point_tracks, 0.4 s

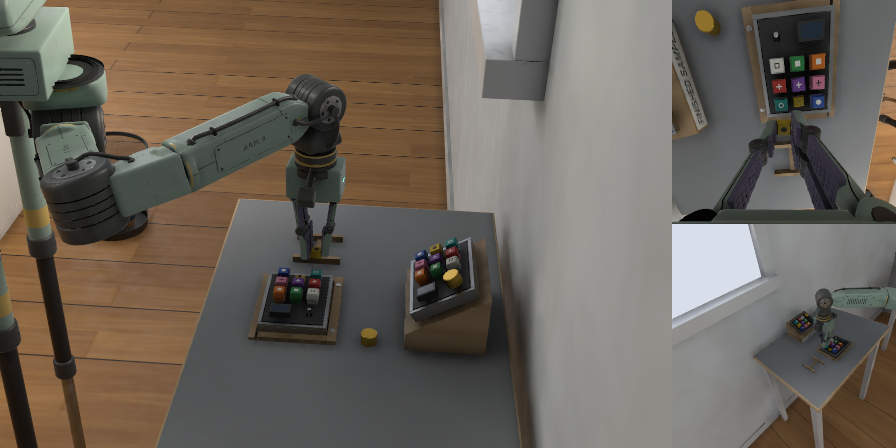R -31 32 1509, 0 85 52, -98 -10 15, 17. Base. Camera 1694, 2 -85 -52
0: (314.9, 176.7, 1.446)
1: (326.9, 244.1, 1.506)
2: (303.9, 241.7, 1.511)
base: (0.000, 0.000, 0.000)

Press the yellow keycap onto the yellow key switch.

0: (298.3, 187.8, 1.431)
1: (308.6, 254.7, 1.493)
2: (288.7, 253.5, 1.495)
